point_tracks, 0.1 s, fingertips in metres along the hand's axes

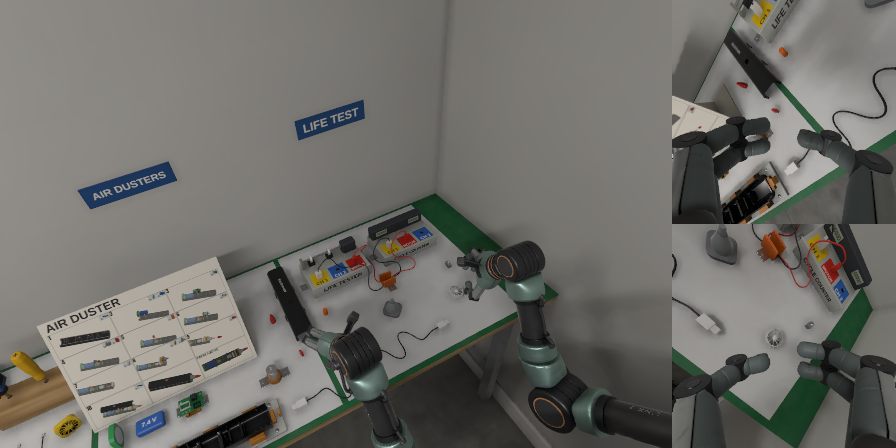R 345 137 1006, -13 26 96, 18 -94 28, 26, tips 0 -22 130, 12 21 131, -12 21 131. L -22 290 898, -25 26 93, 85 52 8, 26, tips 0 22 130, 12 -21 131, -12 -21 131. Base. Camera 1731, -12 -75 -65
0: (490.0, 268.3, 0.891)
1: (465.8, 283.8, 0.999)
2: (467.3, 266.7, 1.012)
3 thumb: (0.000, -0.022, 0.130)
4 index: (0.012, 0.021, 0.131)
5 middle: (-0.012, 0.021, 0.131)
10: (338.8, 348.8, 0.786)
11: (333.9, 351.3, 0.900)
12: (317.2, 341.7, 0.896)
13 thumb: (0.000, 0.022, 0.130)
14 index: (0.012, -0.021, 0.131)
15 middle: (-0.012, -0.021, 0.131)
base: (0.000, 0.000, 0.000)

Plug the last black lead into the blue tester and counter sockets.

0: (489.8, 268.3, 0.892)
1: (465.7, 283.9, 1.000)
2: (467.2, 266.6, 1.013)
10: (338.6, 348.7, 0.787)
11: (333.7, 351.3, 0.901)
12: (317.1, 341.7, 0.897)
base: (-0.033, 0.038, 0.011)
